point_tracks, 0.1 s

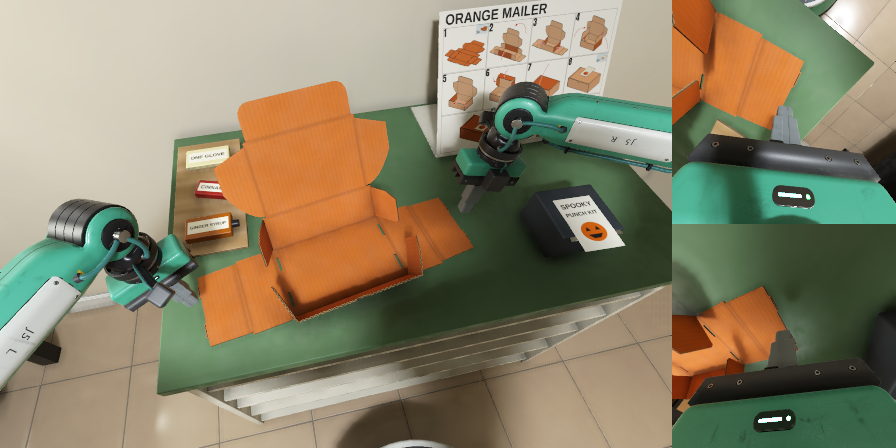R 258 -37 700, -14 67 73, 98 0 19, 0. L -249 124 594, 21 56 80, -79 58 -19, 0. Base. Camera 612, -1 -56 -83
0: (492.9, 155.7, 0.613)
1: (460.0, 204.4, 0.698)
2: (469.2, 204.6, 0.702)
10: (141.5, 263.2, 0.498)
11: (182.6, 300.2, 0.592)
12: (193.0, 292.9, 0.596)
base: (0.000, 0.000, 0.000)

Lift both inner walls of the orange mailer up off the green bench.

0: (492.7, 161.1, 0.613)
1: (463.2, 205.9, 0.707)
2: (471.8, 203.8, 0.711)
10: (144.1, 268.9, 0.499)
11: (176.0, 302.6, 0.597)
12: (187.4, 297.6, 0.600)
